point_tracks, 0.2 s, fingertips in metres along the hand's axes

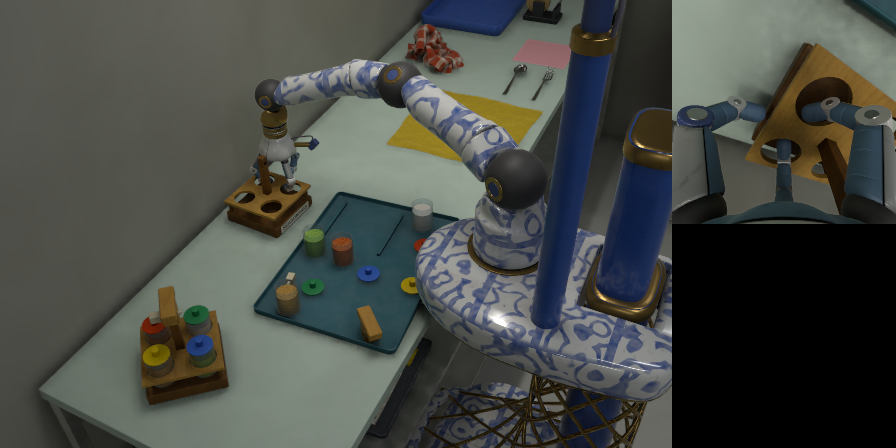R -137 -102 1801, 6 78 62, -53 55 -64, 44, tips 0 -30 132, 26 15 132, -25 15 132. Base. Camera 1927, -7 -77 -63
0: (275.9, 142.3, 1.726)
1: (288.1, 176.2, 1.821)
2: (273.6, 189.1, 1.780)
3 thumb: (0.000, -0.030, 0.132)
4 index: (0.026, 0.015, 0.132)
5 middle: (-0.025, 0.015, 0.132)
base: (0.000, 0.000, 0.000)

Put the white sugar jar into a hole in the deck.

0: (275.9, 142.3, 1.726)
1: (288.6, 175.8, 1.822)
2: (273.1, 189.5, 1.779)
3 thumb: (0.000, -0.032, 0.132)
4 index: (0.028, 0.016, 0.133)
5 middle: (-0.028, 0.015, 0.133)
